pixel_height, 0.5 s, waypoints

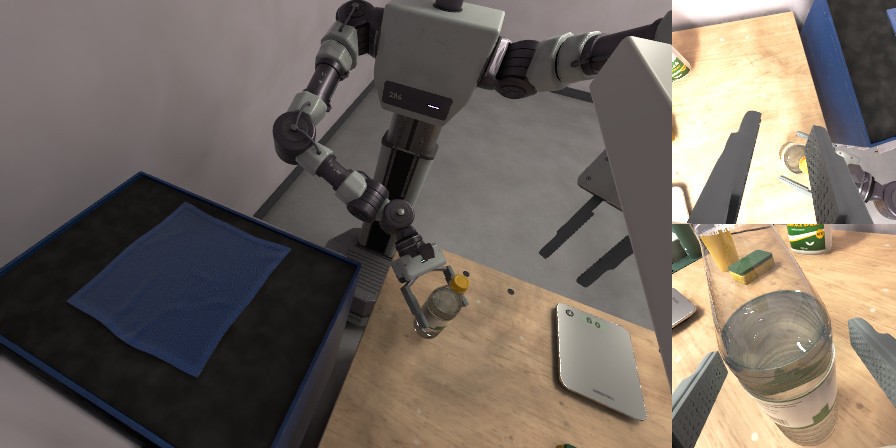R 281 594 280, 43 37 -82, -88 0 -47, 100. L 294 287 194, -42 85 -32, -61 0 79, 36. Camera 613, 7 76 65, 100 -9 0

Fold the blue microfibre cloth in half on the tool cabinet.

R406262069507512501489 L556266327
